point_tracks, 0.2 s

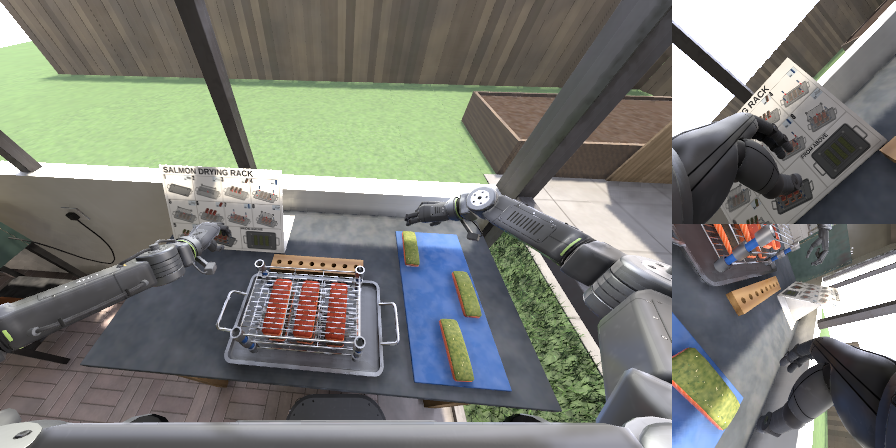R 272 -3 723, -1 25 97, -100 -10 2, 64, tips 12 1 105, 20 78 106, 5 77 105, -8 34 55, -18 33 50. L -331 48 658, 1 31 95, -14 94 -30, 27, tips 12 -20 104, 20 -59 105, 6 -59 106, -8 -33 55, -18 -32 50. Base. Head 0 49. Camera 702, 0 -66 -75
0: (435.7, 210.5, 0.607)
1: (432.4, 223.2, 0.723)
2: (406.2, 220.7, 0.724)
3: (0.012, 0.001, 0.105)
4: (0.020, 0.078, 0.106)
5: (0.005, 0.077, 0.105)
6: (-0.008, 0.034, 0.055)
7: (-0.018, 0.033, 0.050)
10: (198.1, 227.6, 0.544)
11: (220.0, 247.2, 0.651)
12: (224.6, 231.8, 0.665)
13: (0.012, -0.020, 0.104)
14: (0.020, -0.059, 0.105)
15: (0.006, -0.059, 0.106)
16: (-0.008, -0.033, 0.055)
17: (-0.018, -0.032, 0.050)
base: (0.000, 0.000, 0.000)
head: (0.000, 0.849)

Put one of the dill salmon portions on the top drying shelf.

0: (429.8, 225.0, 0.649)
1: (427.6, 234.6, 0.764)
2: (403.0, 232.1, 0.766)
5: (0.005, 0.078, 0.105)
10: (198.4, 227.5, 0.544)
11: (220.2, 247.1, 0.651)
12: (224.8, 231.7, 0.665)
16: (-0.008, -0.033, 0.054)
17: (-0.018, -0.032, 0.049)
